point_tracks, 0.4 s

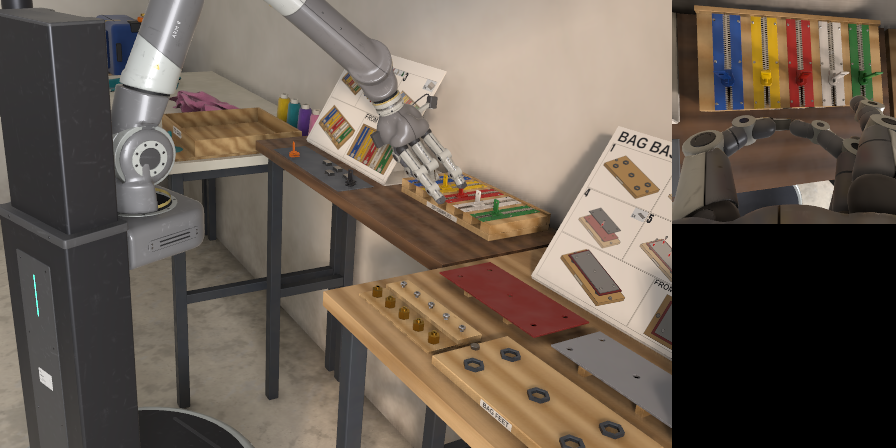R 191 -96 1590, 44 80 41, 39 25 -89, 16, tips 0 -23 158, 30 94 176, 0 17 160, -30 108 170. Camera 1406, 5 -93 -37
0: (401.3, 130.8, 1.541)
1: (419.9, 176.6, 1.607)
2: (428.2, 179.9, 1.574)
3: (0.000, -0.023, 0.158)
4: (0.030, 0.094, 0.176)
5: (0.000, 0.017, 0.160)
6: (-0.030, 0.108, 0.170)

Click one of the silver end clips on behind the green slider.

0: (436.4, 145.3, 1.456)
1: (456.2, 193.4, 1.516)
2: (462.1, 195.6, 1.498)
3: (0.000, -0.016, 0.154)
5: (0.000, 0.007, 0.154)
